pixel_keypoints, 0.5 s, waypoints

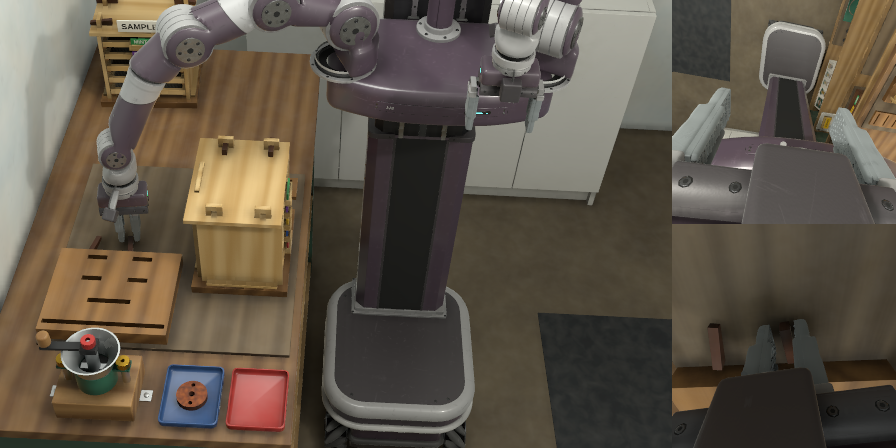R -426 19 1926, -3 72 69, 99 -5 10, 20. L 285 -179 1628, -3 69 72, -100 -5 0, 94. Base. Camera 1457, 3 -69 -72

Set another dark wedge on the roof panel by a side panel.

R288454505285519505305517505 L673263500 B500500500
